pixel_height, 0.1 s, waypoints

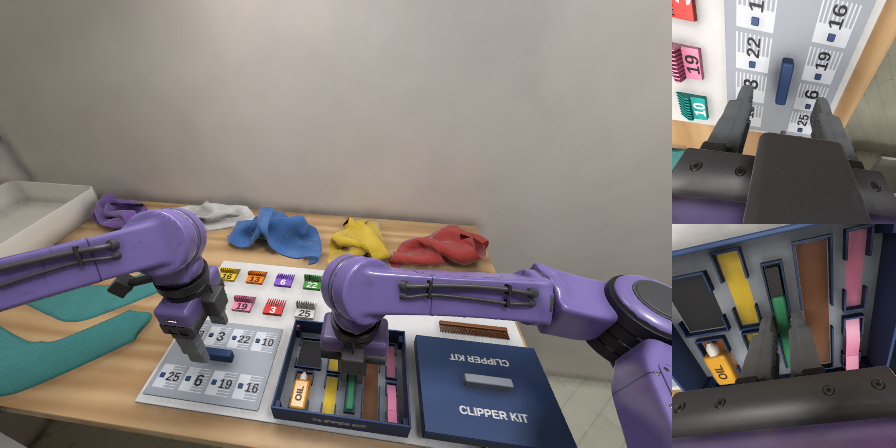R 27 493 253, 0 100 0, 99 0 -12, 16. L -213 443 287, 0 100 0, -13 0 -99, 60. Base. Camera 524, 0 59 81, 100 0 0

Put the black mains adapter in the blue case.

R351366046501500500500 L208335080500499500500 B500500500
